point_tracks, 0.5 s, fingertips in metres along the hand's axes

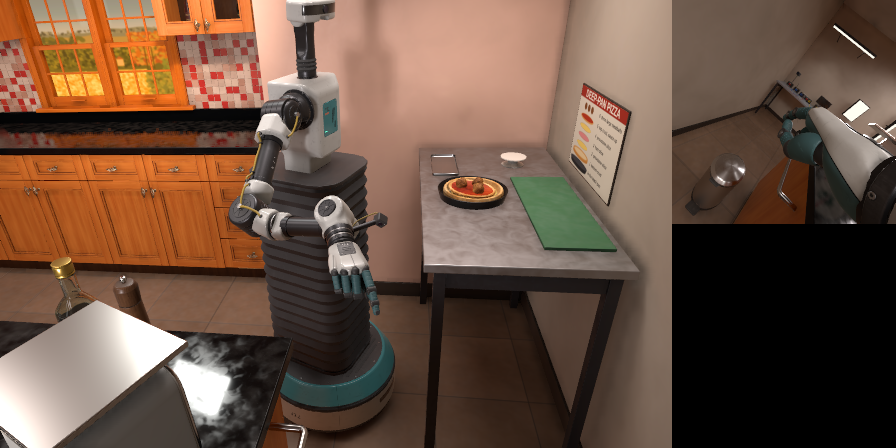R 54 168 949, 15 99 -1, 15 -3 -99, 0, tips 32 78 95, 28 110 122, 5 40 64, -10 37 59, -22 38 55. Base. Camera 740, -5 -89 -46
0: (352.8, 247.3, 0.950)
1: (360.7, 305.1, 0.959)
2: (362.7, 306.6, 0.939)
3 thumb: (0.032, 0.078, 0.095)
4 index: (0.028, 0.110, 0.122)
5 middle: (0.005, 0.040, 0.064)
6 ring: (-0.010, 0.037, 0.059)
7 little: (-0.022, 0.038, 0.055)
base: (0.000, 0.000, 0.000)

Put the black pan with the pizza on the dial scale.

0: (352.7, 247.2, 0.950)
1: (360.7, 305.0, 0.959)
2: (362.7, 306.4, 0.939)
3 thumb: (0.033, 0.079, 0.095)
6 ring: (-0.010, 0.037, 0.060)
base: (-0.097, 0.052, 0.290)
